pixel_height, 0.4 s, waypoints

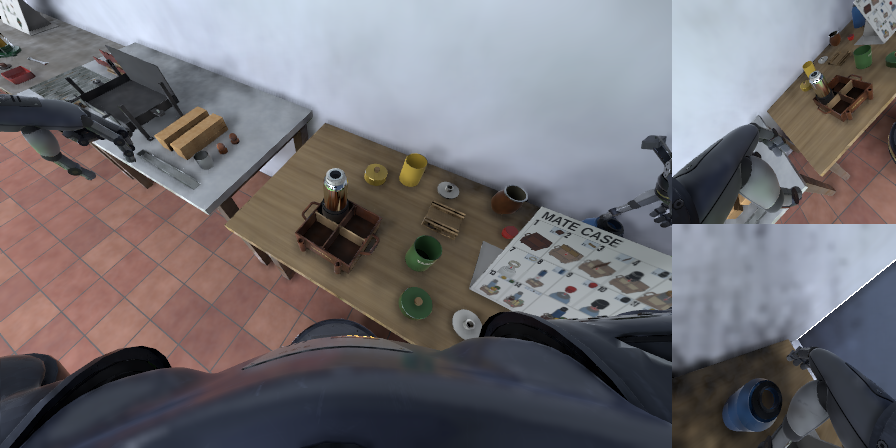R 778 502 313, 0 100 0, 100 0 0, 96, tips 15 -20 119, 21 114 119, 4 114 121, -12 115 117, -28 112 97. L -423 302 304, 0 100 0, -71 0 -71, 53, tips 15 -13 125, 24 -80 126, 7 -81 126, -10 -40 66, -22 -39 59. Base. Head -5 60. Camera 704, 0 87 50, 100 0 0

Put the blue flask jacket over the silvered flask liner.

R593232107500499500500t500500500i500501500m500500499r500500500l500500500 L106162402500500500501t500500500i500500500m500500500r500500500l500500500 B500500500
